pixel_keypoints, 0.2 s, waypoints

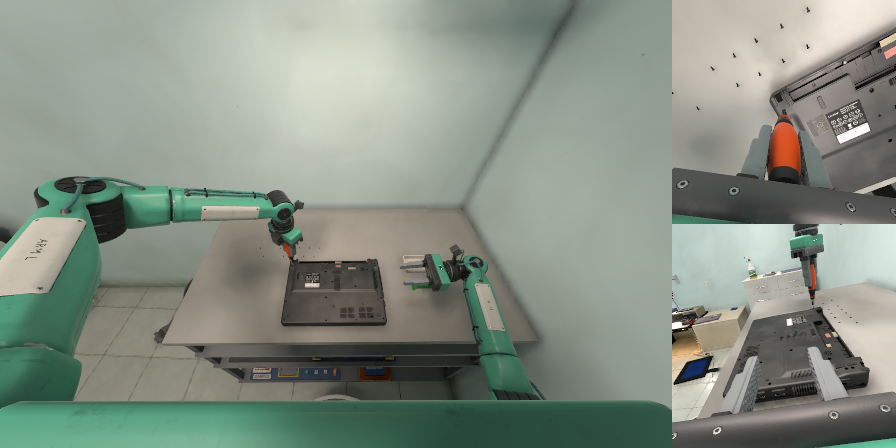R 227 163 731, -99 9 8, -1 -72 69, 50. L -164 92 792, 0 69 72, 79 45 -43, 26. Base. Head 0 46. Camera 759, 0 -69 -72

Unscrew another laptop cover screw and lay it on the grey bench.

R606569501 L447504505456539515450538494 B500500500
